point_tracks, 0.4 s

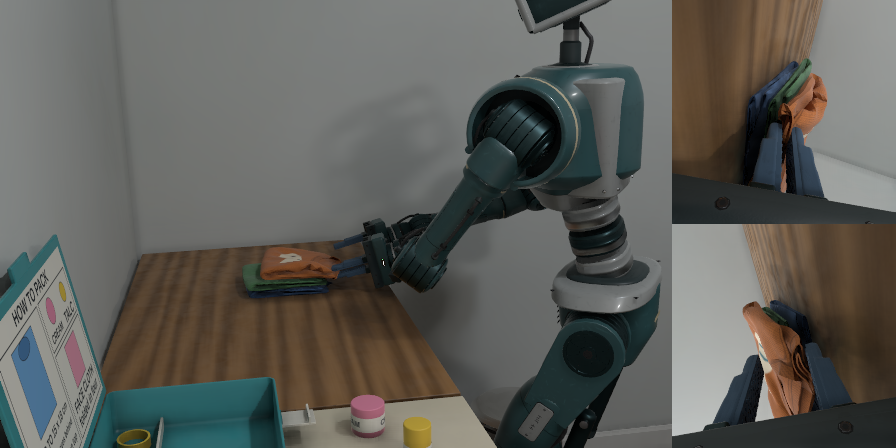R 13 76 1880, -95 30 -7, 28 93 25, 40. L 4 107 1753, -96 26 13, -28 -93 -21, 6. Base. Camera 579, -3 -97 -24
0: (387.4, 239.4, 1.889)
1: (337.1, 242.9, 1.873)
2: (343.9, 265.7, 1.888)
10: (388.3, 256.7, 1.737)
11: (335.3, 264.8, 1.750)
12: (338.6, 275.5, 1.756)
base: (0.000, 0.000, 0.000)

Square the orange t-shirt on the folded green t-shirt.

0: (385.6, 238.3, 1.886)
1: (335.2, 241.9, 1.870)
2: (342.0, 264.7, 1.885)
10: (388.3, 256.7, 1.738)
11: (335.5, 265.6, 1.751)
12: (338.6, 275.3, 1.756)
